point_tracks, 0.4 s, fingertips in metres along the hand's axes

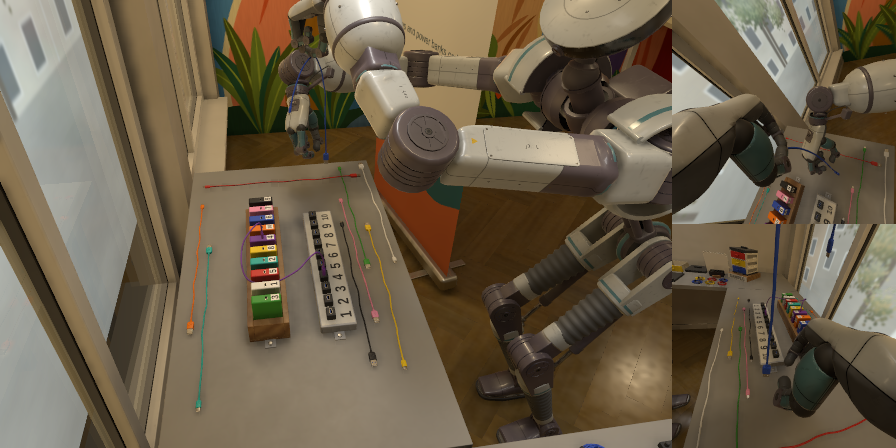R -62 -196 1453, 34 84 42, -37 53 -76, 10, tips 24 37 133, 26 80 135, 9 54 93. L -59 -401 1236, 0 79 61, 80 37 -47, 0, tips 24 -50 134, 28 -65 136, 9 -56 78. Base. Camera 880, 0 -79 -61
0: (297.4, 114.2, 1.403)
1: (315.2, 151.4, 1.465)
2: (311.0, 155.9, 1.442)
3 thumb: (0.024, 0.037, 0.133)
4 index: (0.026, 0.080, 0.135)
5 middle: (0.009, 0.054, 0.093)
10: (308.8, 3.8, 1.162)
11: (313.5, 57.2, 1.231)
12: (307.0, 55.4, 1.241)
13 thumb: (0.024, -0.050, 0.134)
14 index: (0.028, -0.065, 0.136)
15 middle: (0.009, -0.056, 0.078)
base: (0.000, 0.000, 0.000)

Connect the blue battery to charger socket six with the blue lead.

0: (304.8, 118.0, 1.388)
1: (322.8, 154.2, 1.455)
2: (320.1, 159.0, 1.431)
4 index: (0.026, 0.079, 0.135)
10: (308.8, 3.8, 1.162)
11: (313.6, 57.2, 1.231)
12: (307.1, 55.4, 1.241)
13 thumb: (0.025, -0.061, 0.128)
14 index: (0.030, -0.055, 0.130)
15 middle: (0.009, -0.056, 0.079)
